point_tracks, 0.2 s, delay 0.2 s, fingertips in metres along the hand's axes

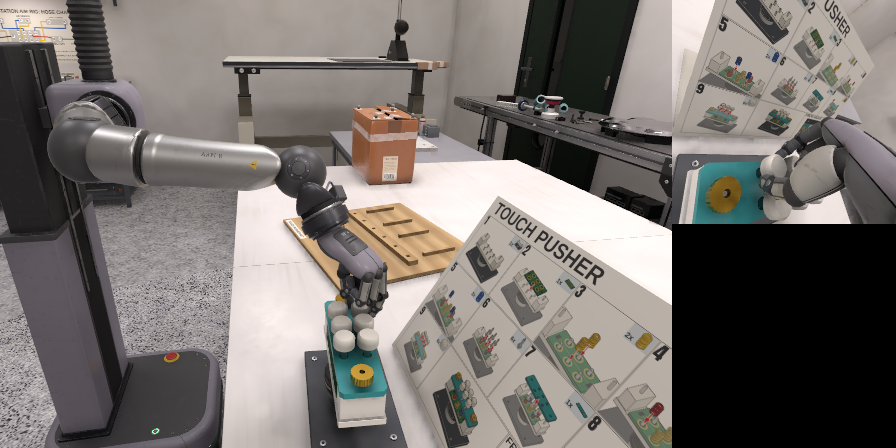R 35 113 597, -2 92 40, 80 25 -54, 12, tips 13 22 104, 13 56 105, 5 37 55, -8 34 50. Base. Camera 1220, 2 -92 -39
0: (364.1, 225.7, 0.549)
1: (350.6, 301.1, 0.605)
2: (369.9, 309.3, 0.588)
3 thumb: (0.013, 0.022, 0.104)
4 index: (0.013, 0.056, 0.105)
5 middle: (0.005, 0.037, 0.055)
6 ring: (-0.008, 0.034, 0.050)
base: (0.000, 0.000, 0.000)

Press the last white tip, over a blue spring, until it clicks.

0: (363.9, 223.5, 0.548)
1: (350.3, 299.1, 0.605)
2: (370.2, 307.4, 0.587)
3 thumb: (0.013, 0.021, 0.104)
4 index: (0.013, 0.057, 0.105)
5 middle: (0.005, 0.037, 0.056)
